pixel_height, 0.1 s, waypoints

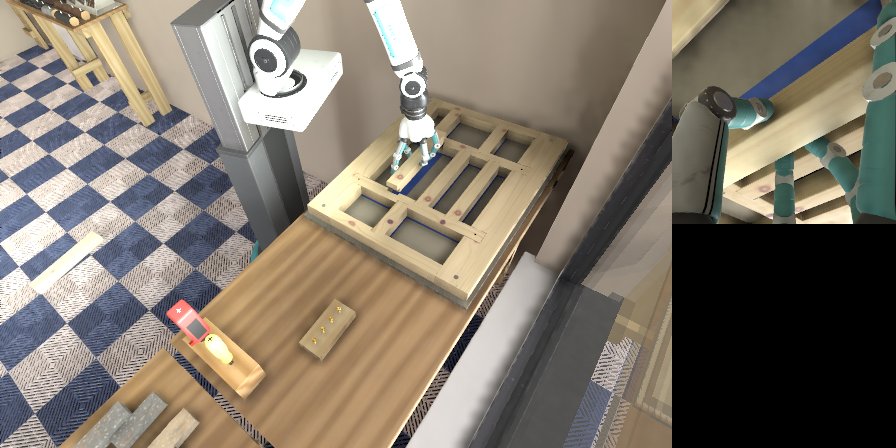R 163 816 912, 9 99 -7, 77 -12 -63, 36, tips 0 -27 146, 100 -32 140, 15 21 146, -15 21 145, -90 -29 145. Base. Camera 900, -9 77 63, 99 11 0

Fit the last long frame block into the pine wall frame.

R417159072500500501486t500524486i500500500m503481493r495484495l499500500 B500500500
